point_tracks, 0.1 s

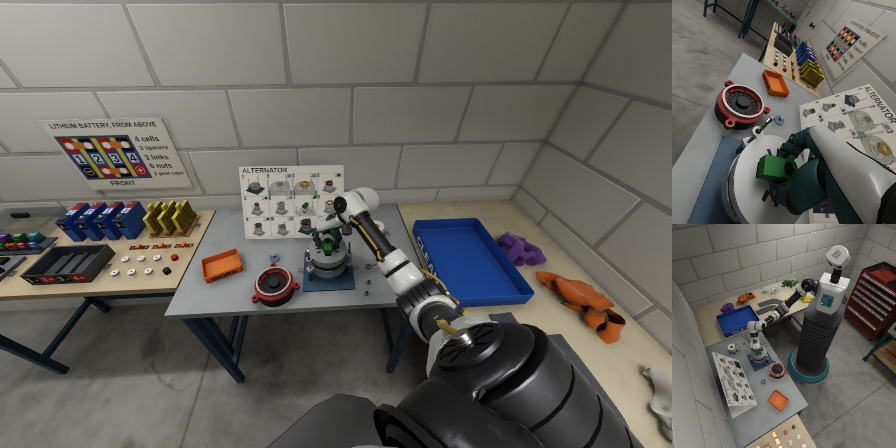R -28 72 816, 0 75 66, -96 -19 22, 33, tips 15 23 124, 24 71 126, 6 71 125, -10 41 57, -22 40 52. Base. Head -37 41. Camera 733, 0 -75 -66
0: (325.7, 217.0, 0.737)
1: (334.2, 245.8, 0.810)
2: (319.4, 242.4, 0.822)
3: (0.015, 0.023, 0.124)
4: (0.024, 0.071, 0.126)
5: (0.006, 0.071, 0.125)
6: (-0.010, 0.041, 0.057)
7: (-0.022, 0.040, 0.052)
base: (0.000, 0.000, 0.000)
head: (-0.647, 0.722)

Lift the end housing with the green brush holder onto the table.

0: (325.2, 209.8, 0.719)
1: (331.8, 239.3, 0.794)
2: (320.9, 236.9, 0.803)
3: (0.019, 0.056, 0.112)
4: (0.022, 0.052, 0.120)
5: (0.005, 0.055, 0.119)
7: (-0.021, 0.040, 0.052)
